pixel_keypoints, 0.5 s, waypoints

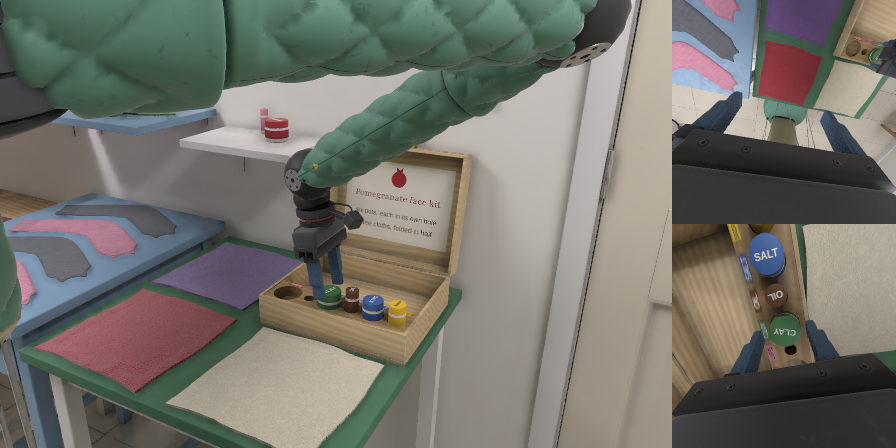R -14 112 1030, 15 95 28, -46 32 -83, 58. L -357 -212 954, -1 93 37, 89 18 -43, 110. Base. Camera 1337, 1 -93 -37

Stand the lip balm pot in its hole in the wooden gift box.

R440355498462445498440462498 L279199500 B500500500
